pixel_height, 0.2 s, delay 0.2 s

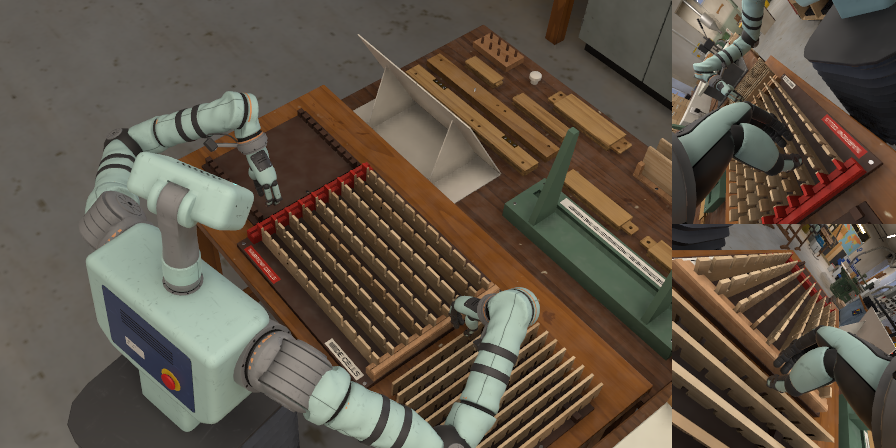R 253 1517 931, 0 100 0, -61 0 79, 12, tips 12 27 105, 17 51 105, 3 51 105. L -158 1432 1208, -1 100 0, -61 -1 79, 20, tips 13 -23 105, 18 -55 105, 4 -56 105. Base. Camera 1585, 0 78 62, 100 0 0

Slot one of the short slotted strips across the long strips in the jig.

R462332048500500499499t500500500i500500500m500500500 L264196153 B500500500
